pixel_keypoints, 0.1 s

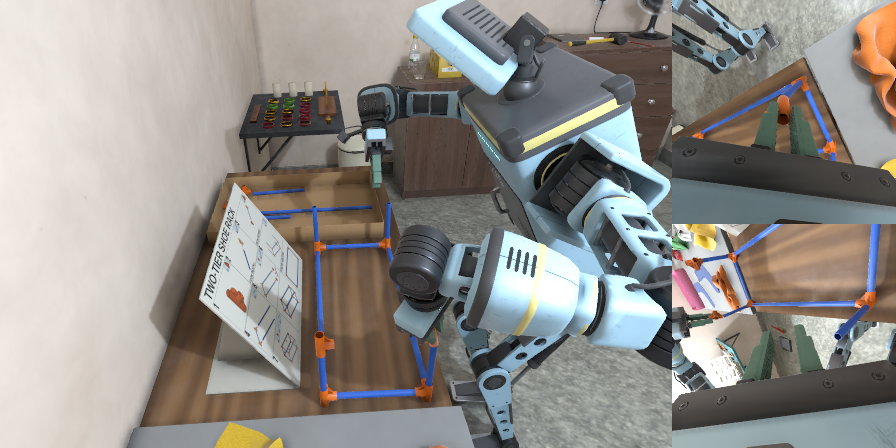R 105 -110 1112, 3 98 -20, 1 20 98, 26. L 163 180 726, 25 64 73, -61 69 -40, 15. Base. Camera 770, -3 -83 -55

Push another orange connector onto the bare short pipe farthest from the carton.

R537370500540431500539439500 L589604503593666507599652499
